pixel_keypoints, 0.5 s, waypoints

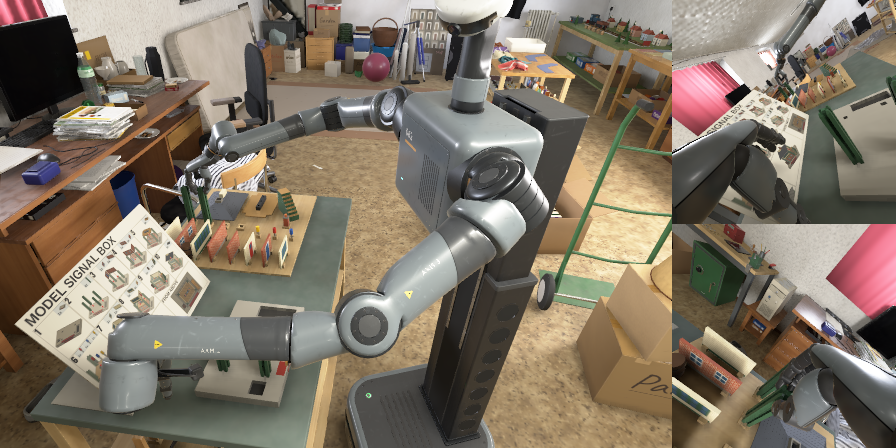R -453 -115 1341, -2 83 56, -99 -8 9, 13, tips 16 33 123, 25 63 125, 6 63 124, -13 40 63. L -338 274 786, -10 65 75, 34 73 -59, 96, tips 17 13 122, 29 -106 123, 6 -107 125, -18 -107 121. Base. Camera 829, 1 -82 -57

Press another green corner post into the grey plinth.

R358391492367440493362440492t504530487i499484495m500485493r500501496 L314666500 B500500500
